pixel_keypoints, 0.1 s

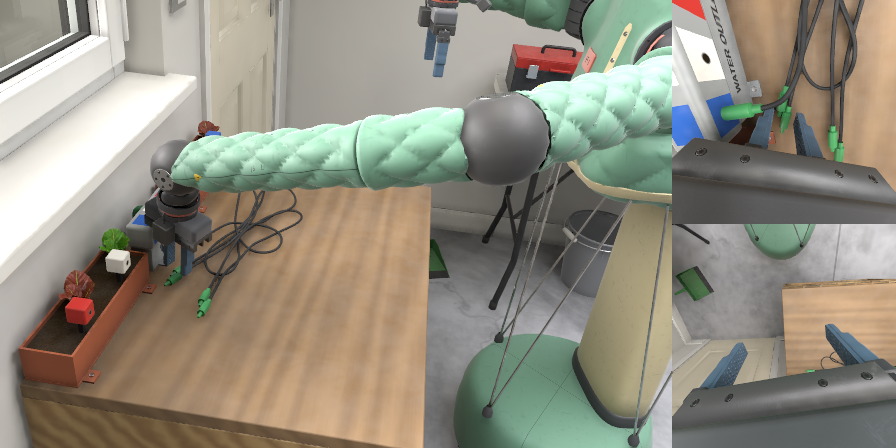R 211 -350 1417, -8 85 51, 4 52 -86, 110. L -281 69 1163, -16 76 63, 83 45 -33, 29. Camera 710, 8 -86 -51

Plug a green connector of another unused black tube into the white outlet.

R605173500 L343489508352575508332556508
